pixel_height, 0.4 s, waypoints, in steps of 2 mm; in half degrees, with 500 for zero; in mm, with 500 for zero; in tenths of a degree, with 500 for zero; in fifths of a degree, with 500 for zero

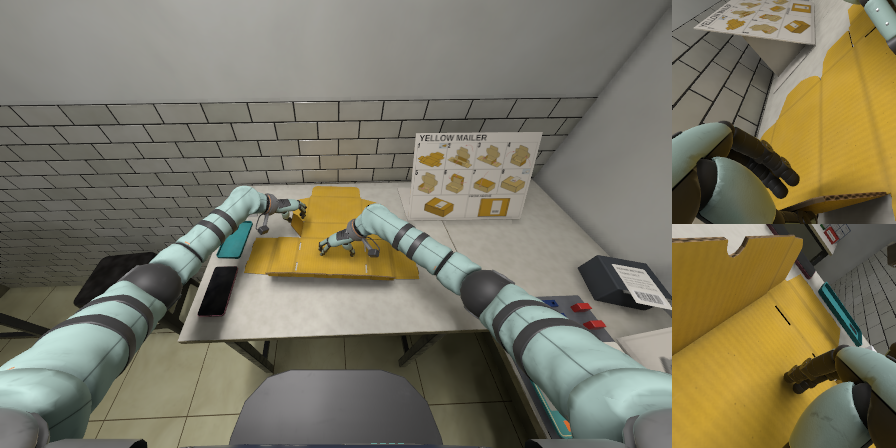R 4 602 410, -2 100 9, -100 -2 6, 81, tips 15 -8 102, 18 89 104, 3 90 106. L -133 560 527, 13 96 25, -86 24 -45, 22, tips 14 -22 104, 18 -57 106, 3 -57 105. Base. Head 0 46. Camera 1465, 0 75 67, 100 0 0

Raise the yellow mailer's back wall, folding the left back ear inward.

R337254426499500499500t501503500i500500500m502501501 L297217452501509504498t500499500i500500500 B500500500
